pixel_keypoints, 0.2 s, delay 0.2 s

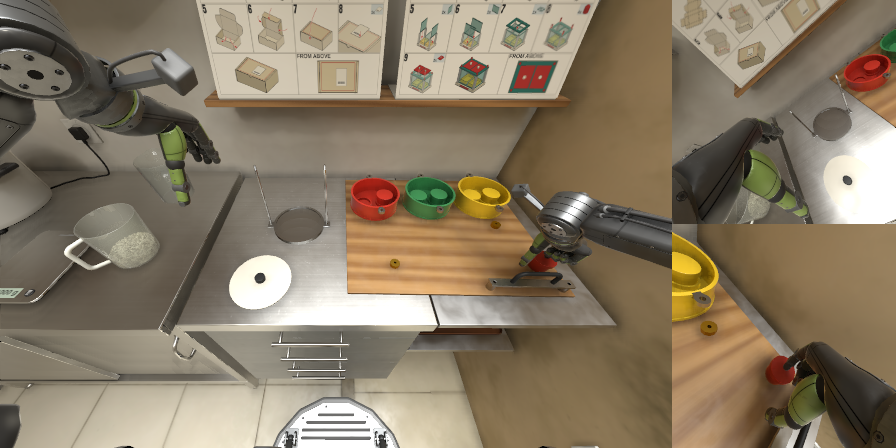R 506 86 585, 0 69 72, 96 -21 20, 42, tips 15 8 125, 15 86 125, 6 43 74, -9 40 66, -21 39 60. L -229 -81 390, 0 69 72, 0 72 -69, 96, tips 15 12 123, 21 -106 124, 4 -106 125, -13 -107 122, -28 -104 102. Base. Head 0 46. Camera 541, 0 -70 -72

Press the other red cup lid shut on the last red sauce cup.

R727508523685560519703551519t500500500m500500500r500500500l500500500 L323313497346461497375401498 B500500500
